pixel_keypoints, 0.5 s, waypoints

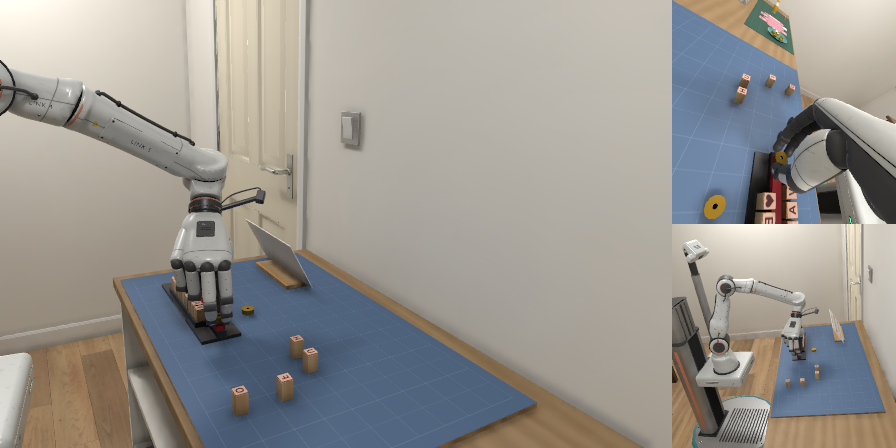R -229 172 984, -1 97 26, 19 26 -95, 17, tips 20 46 176, 34 84 177, 9 86 177, -14 61 79, -31 59 73. Base. Camera 489, 3 -97 -26

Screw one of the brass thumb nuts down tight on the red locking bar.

R381542500388627489379631510t502512496i499494498m500493498r500500500l501500500 B500500500
